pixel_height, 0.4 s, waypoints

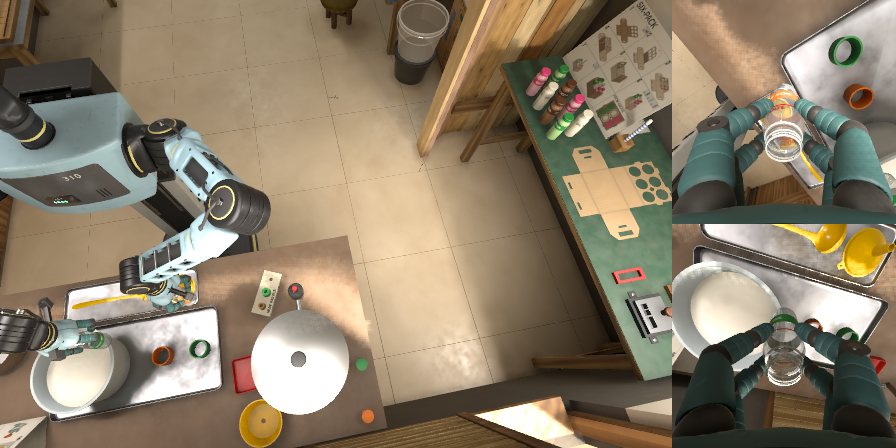R -623 950 56, -1 100 1, 90 1 44, 18, tips 19 -17 130, 19 18 131, -19 17 131, -19 -18 131. L -427 996 177, 0 100 0, -33 0 -94, 18, tips 19 17 131, 19 -18 131, -19 -18 131, -19 17 131. Base. Camera 1192, 0 93 36, 100 0 0

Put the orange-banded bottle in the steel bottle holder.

R159342182499469498485t500510497i501481493m501481493r501521491 L177293195500500500485t500488496i501519492m501519492r501480491 B500500500
